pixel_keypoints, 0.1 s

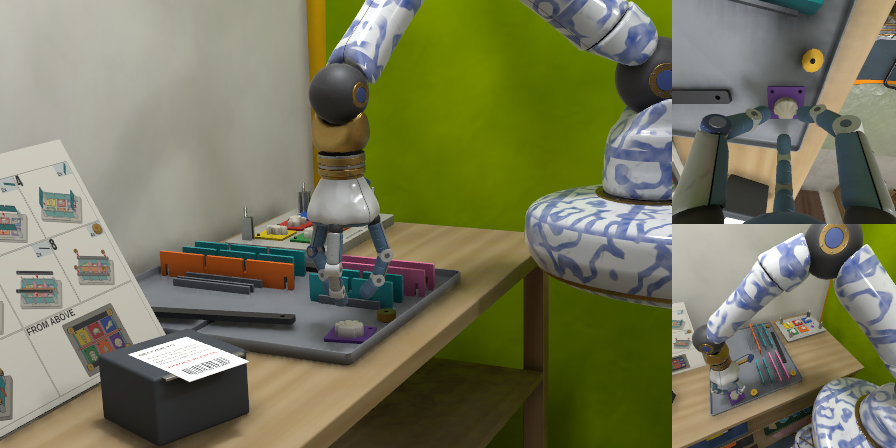R 14 84 1436, 4 97 23, 69 14 -71, 35, tips 0 -26 147, 22 13 147, -22 13 146. Base. Camera 1286, -4 -97 -24

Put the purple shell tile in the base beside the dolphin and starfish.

R506460500493589502527603498t500497500i504502500m496502500 B500500500
